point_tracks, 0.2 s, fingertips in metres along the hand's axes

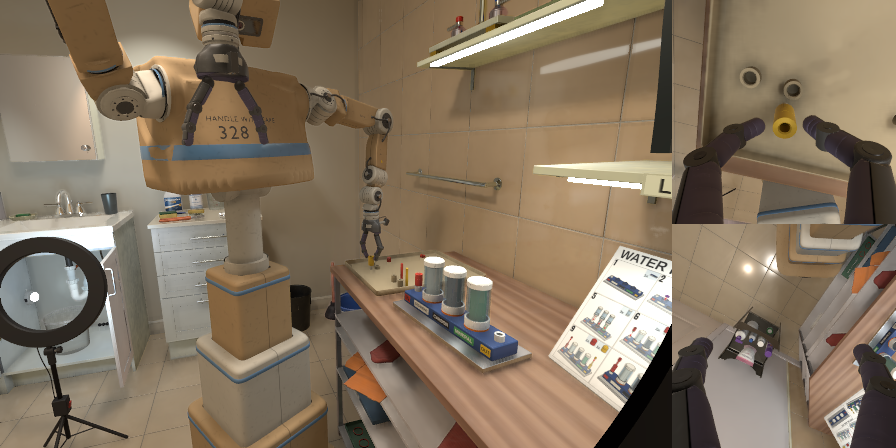R -191 -155 645, 2 98 22, 70 -17 69, 126, tips 0 -74 146, 0 74 147. L 136 123 1398, 2 98 22, 59 16 -79, 34, tips 0 26 146, 0 -25 146. Base. Camera 1286, -2 -98 -22
0: (221.8, 63.9, 0.618)
1: (187.4, 136.3, 0.594)
2: (262.3, 136.0, 0.695)
3 thumb: (0.000, -0.074, 0.146)
4 index: (0.000, 0.074, 0.147)
10: (370.1, 224.5, 1.372)
11: (374.9, 256.4, 1.377)
12: (365.5, 253.2, 1.420)
13 thumb: (0.000, 0.026, 0.146)
14 index: (0.000, -0.025, 0.146)
base: (0.000, 0.000, 0.000)

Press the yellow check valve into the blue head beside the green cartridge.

0: (221.5, 63.9, 0.618)
1: (187.1, 136.3, 0.594)
2: (262.0, 135.9, 0.695)
10: (370.3, 225.7, 1.373)
11: (375.1, 257.6, 1.377)
12: (365.7, 254.3, 1.420)
13 thumb: (0.000, 0.026, 0.145)
14 index: (0.000, -0.024, 0.146)
